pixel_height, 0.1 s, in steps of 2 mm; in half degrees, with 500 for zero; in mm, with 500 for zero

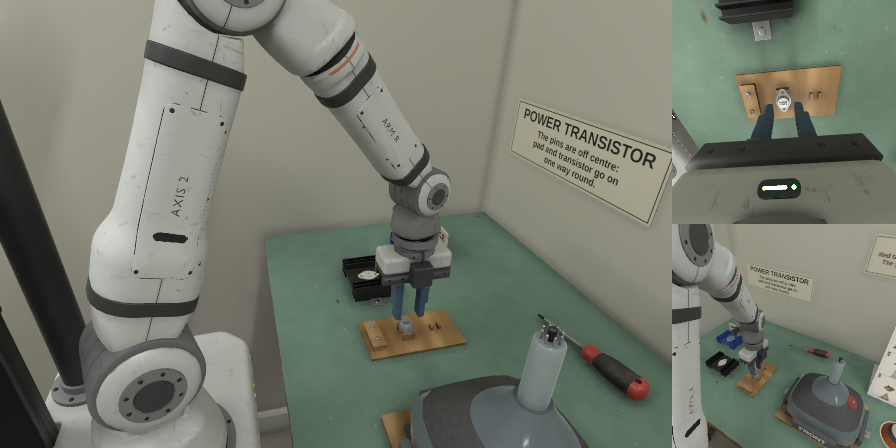R 117 466 563, -1 100 0, 98 1 21, 29. Camera 1285, -1 47 88, 100 1 0

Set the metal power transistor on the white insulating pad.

R407309409500500500500
